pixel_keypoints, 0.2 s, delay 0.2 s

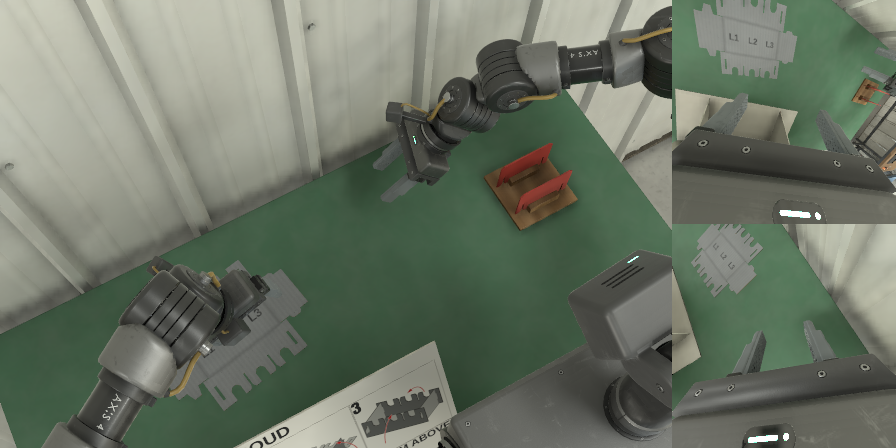R 82 -74 1445, -57 50 65, -18 -85 50, 54. L -126 125 1200, 25 14 96, 77 -63 -10, 96. Camera 1423, -5 -40 -92

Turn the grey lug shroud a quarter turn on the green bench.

R589375516550464515541410515 L404665584449647585390716568
